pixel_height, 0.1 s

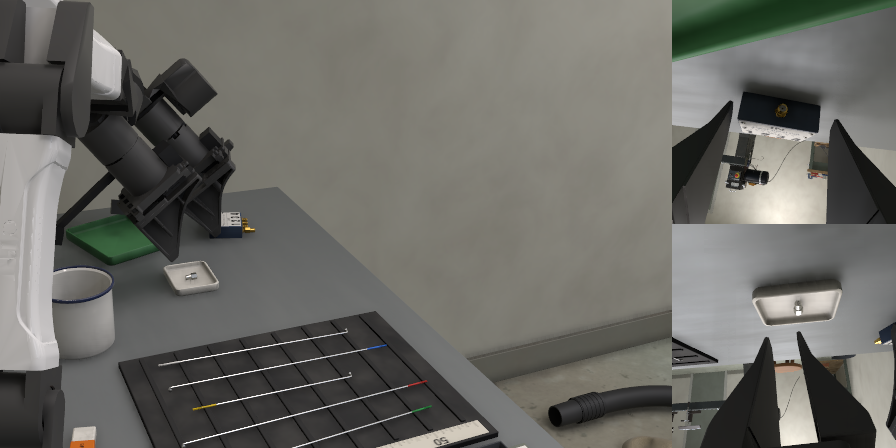R -198 485 1005, 56 80 23, -46 7 89, 21. L -165 526 1205, 65 75 9, -14 1 99, 75. Camera 536, 2 40 92, 100 -5 0

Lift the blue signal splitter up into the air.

R166249052 L212221007500500499500
